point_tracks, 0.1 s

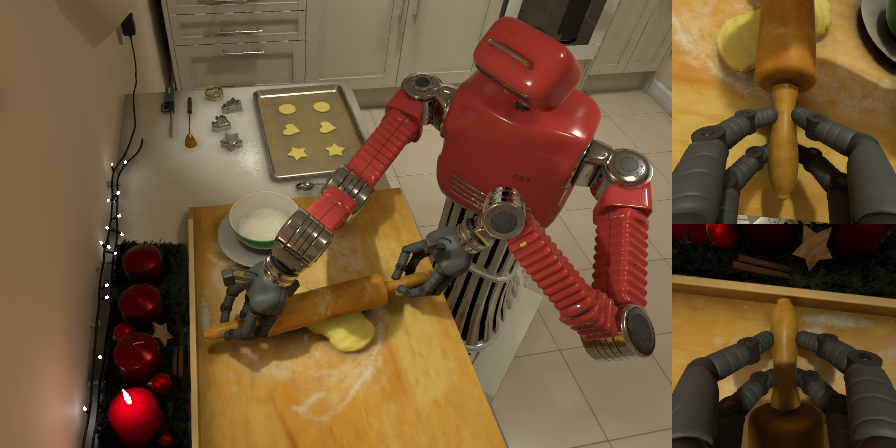R -177 185 960, -54 69 48, -33 -70 63, 17, tips 19 -15 145, 18 17 145, -18 6 145, -18 -5 145. L 136 114 1045, -64 56 52, -32 -81 49, 10, tips 19 13 145, 18 -13 145, -18 -8 145, -18 9 145. Camera 899, 6 -69 -72
0: (268.4, 283.7, 0.903)
1: (238.3, 335.0, 0.949)
2: (233.8, 318.2, 0.972)
3: (0.019, -0.015, 0.145)
4: (0.018, 0.017, 0.145)
5: (-0.018, 0.006, 0.145)
6: (-0.018, -0.005, 0.145)
10: (452.0, 248.3, 0.983)
11: (402.2, 274.9, 1.052)
12: (408.2, 288.5, 1.038)
13: (0.019, 0.013, 0.145)
14: (0.018, -0.013, 0.145)
15: (-0.018, -0.008, 0.145)
16: (-0.018, 0.009, 0.145)

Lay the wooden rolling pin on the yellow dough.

0: (267.9, 283.1, 0.901)
1: (237.3, 331.5, 0.952)
2: (234.5, 320.9, 0.966)
3: (0.019, -0.013, 0.144)
4: (0.018, 0.012, 0.144)
5: (-0.018, 0.002, 0.143)
6: (-0.018, -0.001, 0.143)
10: (450.3, 248.4, 0.982)
11: (402.9, 277.7, 1.052)
12: (406.9, 286.5, 1.042)
13: (0.019, 0.010, 0.144)
14: (0.018, -0.008, 0.143)
15: (-0.018, -0.004, 0.143)
16: (-0.018, 0.005, 0.143)
